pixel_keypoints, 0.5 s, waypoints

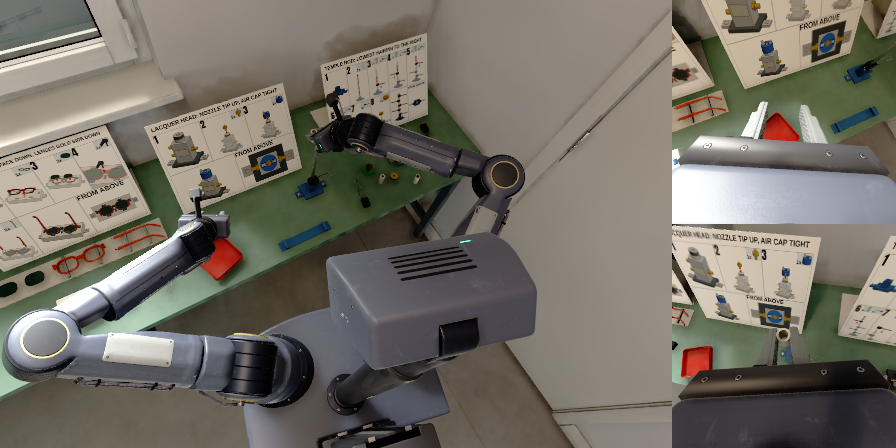R -60 -242 1130, -57 -15 81, 71 -59 39, 16. L -321 -21 1076, -12 -27 95, 99 0 13, 42. Base. Camera 1949, 11 -44 -89

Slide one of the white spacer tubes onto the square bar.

R507364530479368530485363525 L367506500388487500363486500 B500500500
